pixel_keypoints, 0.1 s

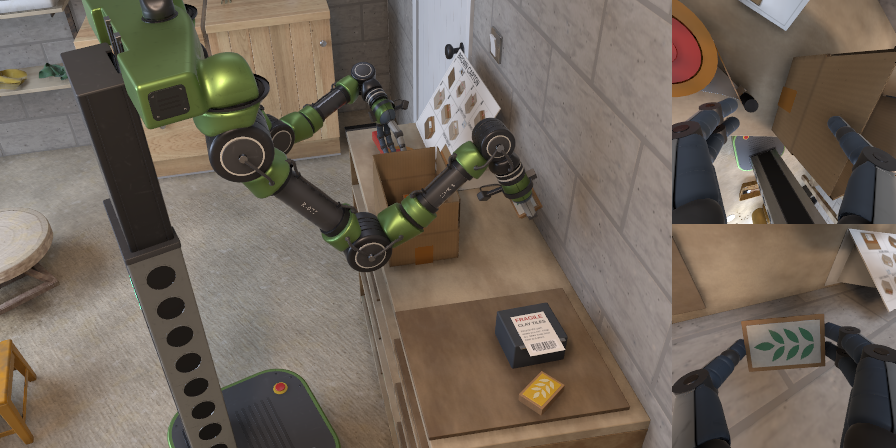R 430 -64 1547, 38 21 90, -35 -87 35, 79, tips 0 -48 145, 12 49 147, -12 48 147. L 176 -215 1955, 34 92 21, 27 12 -95, 99, tips 0 59 145, 12 -58 146, -12 -58 147. Base. Camera 1193, -8 -79 -61

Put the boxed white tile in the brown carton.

R655401534668456528640428530t500512499i500490500m500490500 L546331500567389498551388502t500500500i500500501m500500500 B500500500
